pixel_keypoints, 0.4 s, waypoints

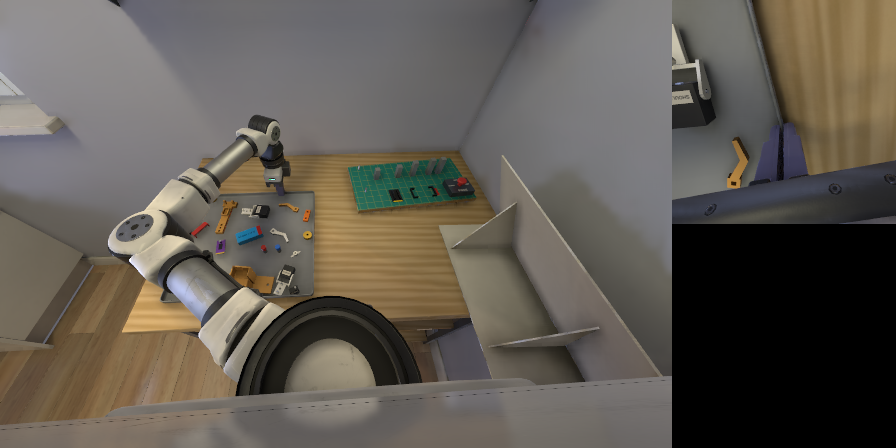R -187 -112 762, -1 59 81, -5 -81 58, 3. Base. Head -3 54. Camera 573, 0 -58 -81

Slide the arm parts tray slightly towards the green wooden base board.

R437407500444460485445440515 B500500500 E498497
